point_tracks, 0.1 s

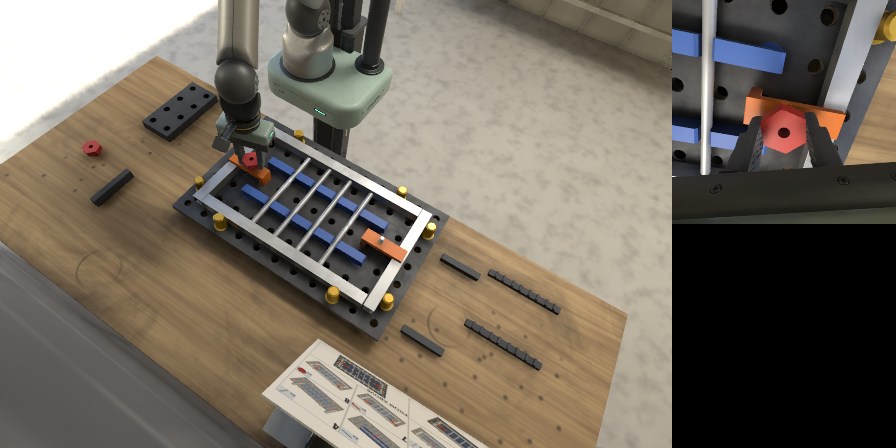R -195 -147 880, -7 49 87, -96 -28 8, 37. Base. Camera 807, 7 -49 -87
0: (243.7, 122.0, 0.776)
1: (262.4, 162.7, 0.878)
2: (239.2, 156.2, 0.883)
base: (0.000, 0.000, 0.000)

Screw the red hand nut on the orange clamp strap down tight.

0: (243.2, 122.0, 0.776)
1: (253.6, 161.9, 0.878)
2: (247.8, 157.0, 0.883)
